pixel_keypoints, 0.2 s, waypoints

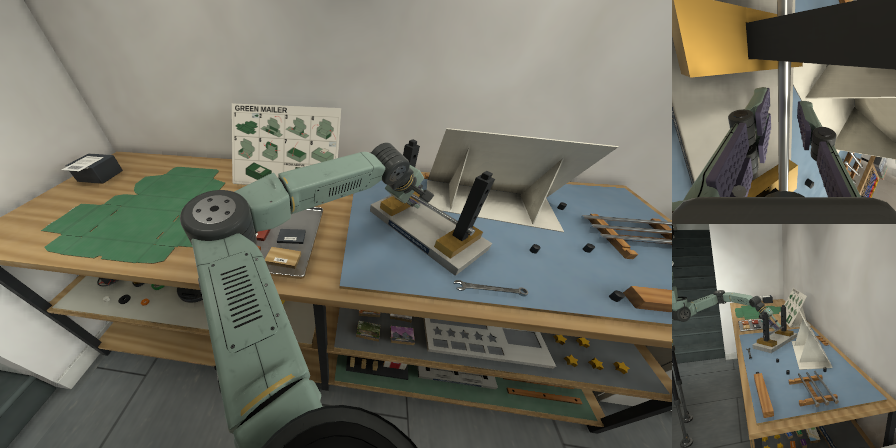R 239 -81 765, 51 20 84, 58 -80 -15, 26. Base. Camera 558, 0 -75 -66

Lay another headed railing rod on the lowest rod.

R566423451 B500500500
